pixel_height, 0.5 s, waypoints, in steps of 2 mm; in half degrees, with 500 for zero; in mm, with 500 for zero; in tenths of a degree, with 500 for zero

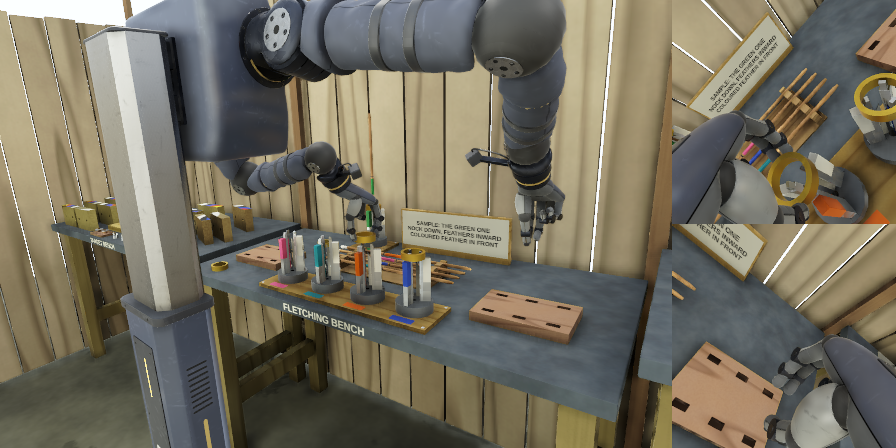R 381 257 833, 0 100 0, 63 0 77, 28, tips 15 26 124, 23 68 125, 7 69 126, -10 40 66, -22 39 59. L 53 278 1007, -1 100 0, -82 -1 -58, 49, tips 15 -14 124, 24 -78 125, 6 -78 126, -10 -42 56, -22 -42 51. Base. Camera 1221, -2 24 97, 100 6 0

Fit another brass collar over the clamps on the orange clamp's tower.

R529235482500500500499t500500500r500500500l500500500 L364238464500499498485t502488499i500505500m500507499r500500500l500500500 B500500500
